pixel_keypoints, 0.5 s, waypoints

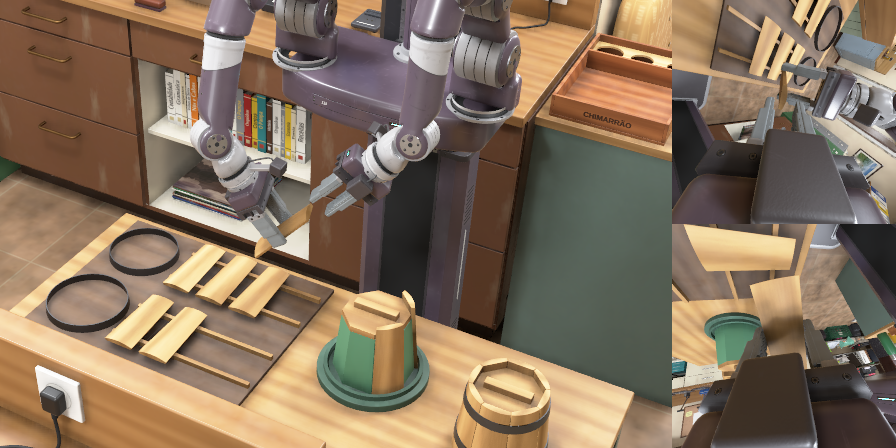R -102 8 2012, 51 70 50, 17 -65 74, 53. L -20 -41 1950, -70 46 55, -70 -62 -37, 28. Base. Camera 2149, 3 -81 -59

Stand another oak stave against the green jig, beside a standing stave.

R408435500440522502447489498 L520430510464467510483491510 B500500500
